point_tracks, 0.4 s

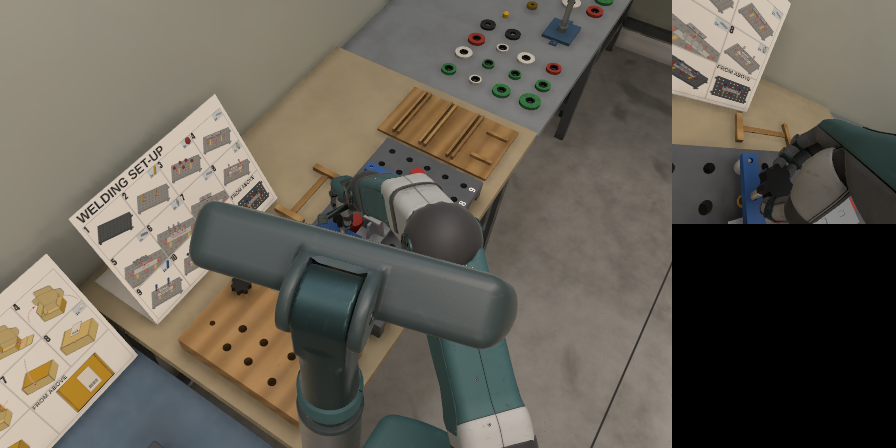R 15 -18 1367, -1 60 80, -25 -77 58, 33, tips 14 22 124, 24 69 125, 6 70 125. Base. Camera 2050, 0 -60 -80
0: (342.7, 177.4, 1.271)
1: (345.1, 224.1, 1.352)
2: (338.6, 205.1, 1.383)
3: (0.014, 0.022, 0.124)
4: (0.024, 0.069, 0.125)
5: (0.006, 0.070, 0.125)
base: (0.000, 0.000, 0.000)

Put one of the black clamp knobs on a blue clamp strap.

0: (342.5, 181.1, 1.279)
1: (344.0, 224.6, 1.364)
2: (339.4, 210.8, 1.386)
3: (0.016, 0.043, 0.118)
4: (0.022, 0.058, 0.122)
5: (0.006, 0.061, 0.123)
